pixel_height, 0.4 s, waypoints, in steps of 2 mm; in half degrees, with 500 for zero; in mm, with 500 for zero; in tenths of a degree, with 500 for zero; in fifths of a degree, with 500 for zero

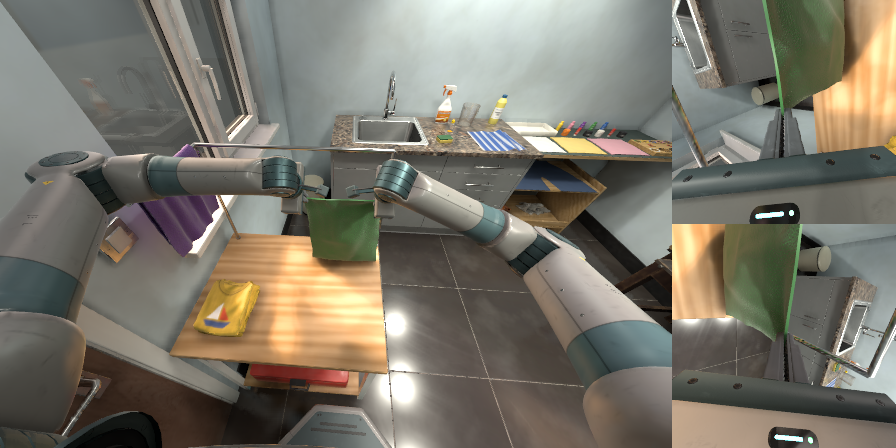R 132 455 551, 5 75 66, 6 -66 75, 3. L -103 456 568, 5 75 66, -6 66 -75, 3. Base. Head 4 45. Camera 1629, 0 71 70, 100 0 0

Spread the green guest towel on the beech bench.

R376220567499500501497 L302216567498500500497 B500500500 E500500
